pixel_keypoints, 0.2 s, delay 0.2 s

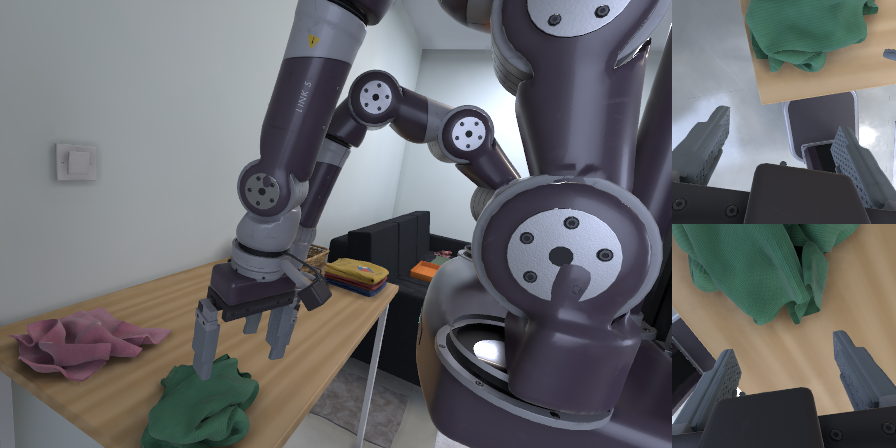R -142 226 633, -29 96 7, -68 -26 68, 86. L -123 165 424, -25 93 28, 68 -4 73, 94. Base. Camera 463, 14 -97 -19

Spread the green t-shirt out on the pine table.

R430609423441716461402683421 L422565499 B500500500
